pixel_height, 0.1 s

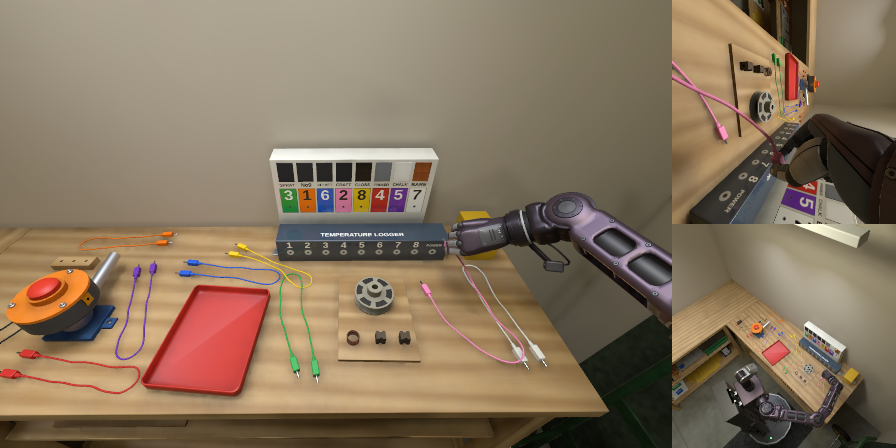R 244 412 420, -21 74 64, -95 0 -31, 2, tips 13 29 104, 13 50 105, 5 37 53, -8 36 47, -18 35 43. Base. Head 11 40. Camera 552, 0 64 77, 100 0 0

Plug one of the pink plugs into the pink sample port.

R451247140500500500498t501509497i501492497m500500500r500499500l500500500 B500500535
